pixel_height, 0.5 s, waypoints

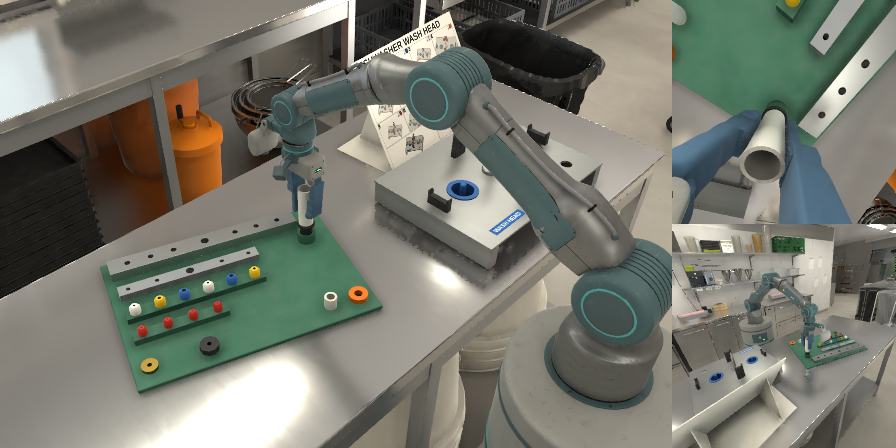R -71 943 1189, 1 100 0, -70 1 72, 30. Base. Camera 1041, 0 64 77, 100 -1 0

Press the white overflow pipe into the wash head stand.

R300200108500500501470
